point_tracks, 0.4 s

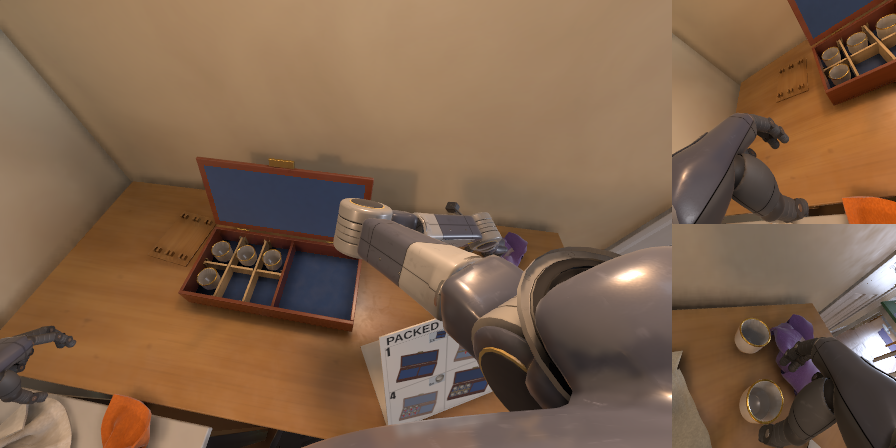R 414 88 787, 0 60 80, 89 -36 27, 77, tips 15 0 124, 24 92 125, 7 92 126, -10 40 66, -21 39 59. L -529 269 486, 0 60 80, 13 79 -60, 72, tips 15 -3 124, 24 -90 126, 7 -91 125, -10 -40 66, -21 -39 59. Base. Head -19 53. Camera 1553, 0 -60 -80
0: (491.9, 229.3, 0.690)
1: (460.2, 258.7, 0.774)
2: (484.4, 246.2, 0.800)
3: (0.015, 0.000, 0.124)
4: (0.024, 0.092, 0.125)
5: (0.007, 0.092, 0.126)
6: (-0.010, 0.040, 0.066)
7: (-0.021, 0.039, 0.059)
10: (-19.1, 354.6, 0.390)
11: (37.0, 396.9, 0.459)
12: (63.0, 340.9, 0.514)
13: (0.015, -0.003, 0.124)
14: (0.024, -0.090, 0.126)
15: (0.007, -0.091, 0.125)
16: (-0.010, -0.040, 0.066)
17: (-0.021, -0.039, 0.059)
base: (0.000, 0.000, 0.000)
head: (-0.330, 0.927)

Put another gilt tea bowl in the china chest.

0: (488.6, 232.1, 0.698)
1: (457.6, 261.0, 0.781)
2: (481.7, 248.5, 0.808)
3: (0.015, 0.001, 0.124)
4: (0.024, 0.093, 0.125)
5: (0.007, 0.093, 0.126)
10: (-19.1, 354.6, 0.390)
11: (37.0, 396.9, 0.459)
12: (62.9, 341.0, 0.514)
14: (0.024, -0.089, 0.125)
15: (0.006, -0.091, 0.125)
